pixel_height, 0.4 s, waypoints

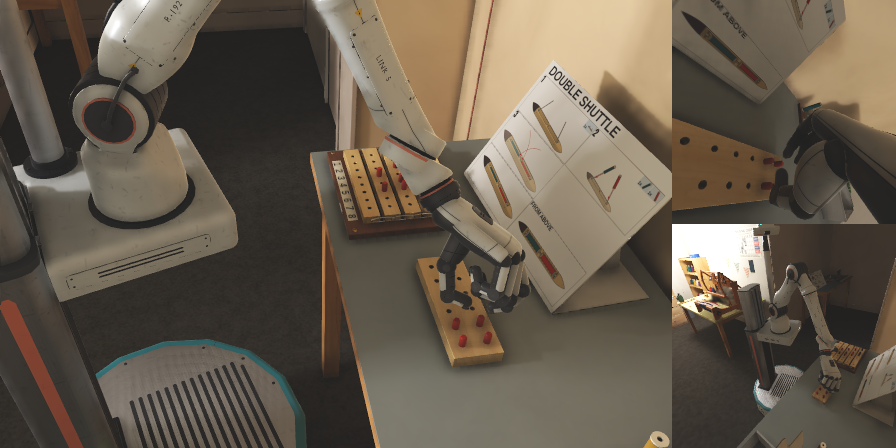R 243 771 675, -7 89 -45, 96 -7 -28, 9, tips 24 45 155, 25 89 156, 9 62 105, -14 57 93, -30 56 84. Camera 834, 1 66 76, 100 -2 0

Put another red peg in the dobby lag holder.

R479326028500500500499t500500500i500500500m500500500r500500500l500500499
